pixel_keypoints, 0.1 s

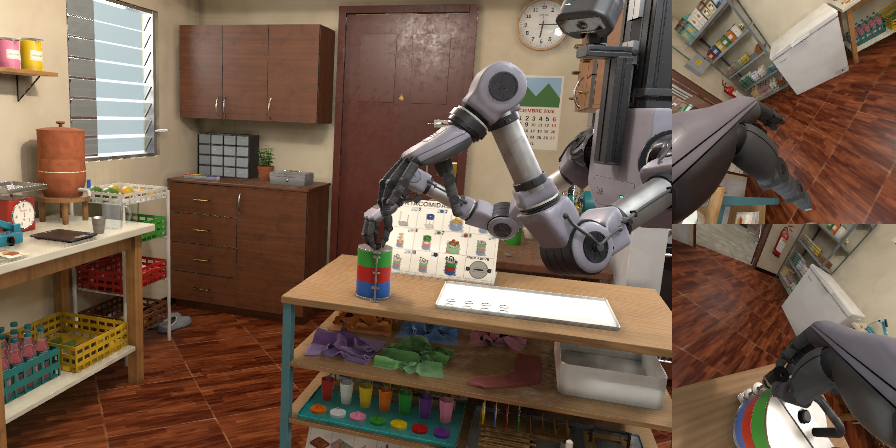R 129 61 1883, -4 99 16, -90 4 -44, 17, tips 14 30 124, 22 63 125, 5 61 125, -12 43 55, -28 40 51. L 139 -26 983, -4 98 18, 100 4 1, 96, tips 15 12 123, 26 -105 124, 5 -106 125, -16 -106 122, -40 -102 103. Base. Camera 1357, 4 -98 -18

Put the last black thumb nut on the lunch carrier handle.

R542471500543528498537528502t504520493i499488496m500492497r500500500l500499501 L588364500 B500500500
